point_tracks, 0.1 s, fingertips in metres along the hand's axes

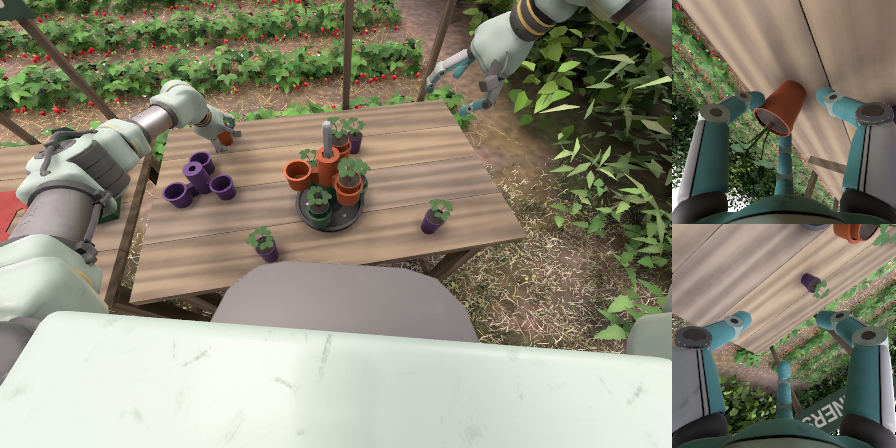R 240 -278 514, -28 14 95, -55 -84 -4, 82, tips 0 -49 147, 42 24 147, -42 24 147. L -376 -298 815, -9 -7 99, 14 99 8, 63, tips 0 49 147, 30 -16 148, -31 -16 148. Base. Camera 612, 0 -50 -87
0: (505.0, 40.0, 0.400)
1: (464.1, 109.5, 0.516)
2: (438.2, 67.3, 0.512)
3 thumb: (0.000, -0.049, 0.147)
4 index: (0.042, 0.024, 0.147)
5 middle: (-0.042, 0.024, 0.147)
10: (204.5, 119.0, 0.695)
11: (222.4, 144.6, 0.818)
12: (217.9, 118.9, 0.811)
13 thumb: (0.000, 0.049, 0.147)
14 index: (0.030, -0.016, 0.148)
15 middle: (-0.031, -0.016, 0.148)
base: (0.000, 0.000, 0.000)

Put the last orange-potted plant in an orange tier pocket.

0: (504.8, 40.0, 0.400)
1: (464.1, 109.6, 0.517)
2: (438.0, 67.3, 0.513)
4 index: (0.043, 0.024, 0.147)
5 middle: (-0.042, 0.025, 0.147)
10: (203.7, 117.9, 0.692)
11: (221.4, 141.5, 0.813)
12: (217.7, 120.3, 0.808)
14 index: (0.021, -0.014, 0.146)
15 middle: (-0.023, -0.013, 0.147)
